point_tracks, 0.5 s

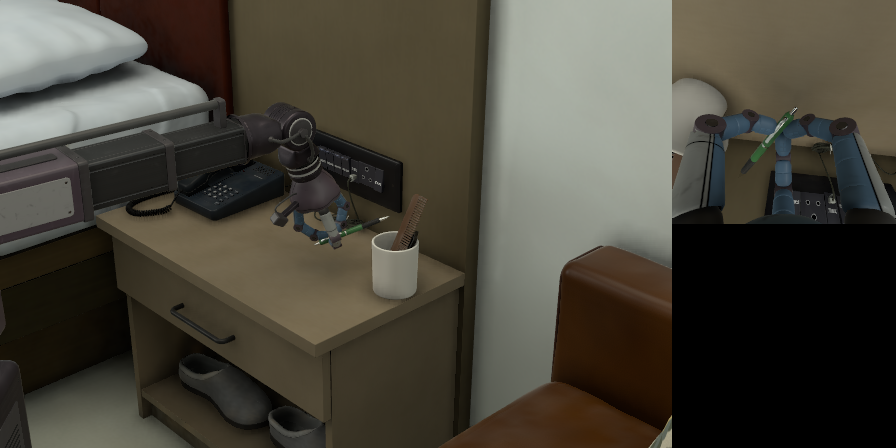R -7 28 1976, 29 77 56, -30 -48 82, 6, tips 0 -18 131, 6 4 132, -7 3 132. Camera 1431, -1 -90 -43
0: (310.8, 185.5, 1.908)
1: (333.3, 242.3, 1.965)
2: (329.0, 235.1, 1.986)
3: (0.000, -0.018, 0.131)
4: (0.006, 0.004, 0.132)
5: (-0.007, 0.003, 0.132)

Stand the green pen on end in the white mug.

0: (298.0, 179.2, 1.874)
1: (336.4, 221.1, 1.946)
2: (340.1, 211.5, 1.954)
3: (0.000, -0.013, 0.129)
4: (-0.001, -0.001, 0.125)
5: (0.003, 0.000, 0.125)
